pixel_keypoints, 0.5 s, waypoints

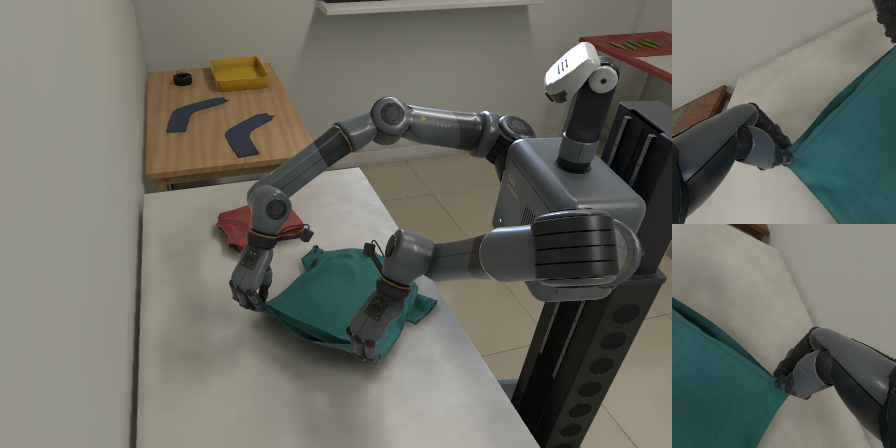R -165 173 1131, 4 75 66, -51 59 -63, 0, tips 15 39 124, 24 51 125, 6 48 125, -13 48 121. L 59 245 1027, 5 76 64, 66 -51 55, 0, tips 16 -41 125, 24 -54 126, 6 -51 126, -13 -48 121. Base. Camera 1671, 2 -81 -58

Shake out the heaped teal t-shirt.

R407595498417648496412657495t504522491i499486494m500494497r500500500 L520663499523717497517727496t503476490i499515494m500510495r500499500 B500500500
